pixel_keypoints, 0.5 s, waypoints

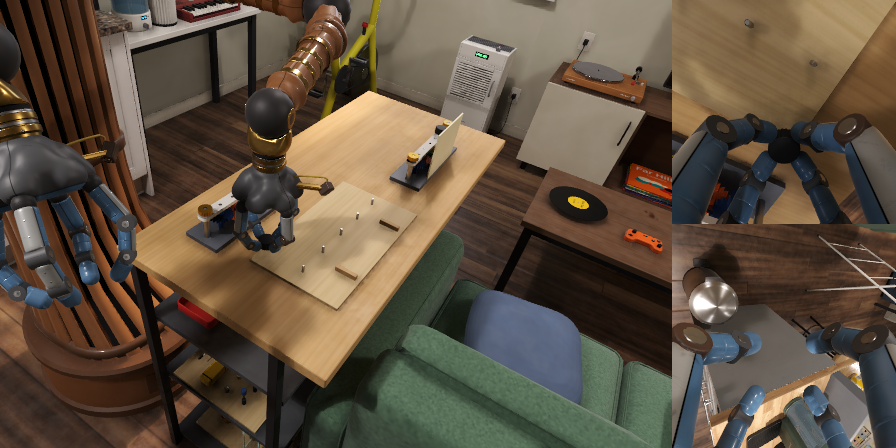R -319 72 574, 28 93 22, 26 15 -95, 70, tips 0 -45 179, 44 0 179, 0 45 179, -45 0 179. L -142 30 949, -11 76 64, 67 54 -52, 28, tips 0 23 178, 23 0 178, 0 -24 178, -25 0 178. Camera 703, 11 -76 -64

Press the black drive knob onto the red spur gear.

R204447500253571497235598504t500501500i501500500m501500500r500500500 L423382517435470494427463493t500492496i489500494m500512494r511500495
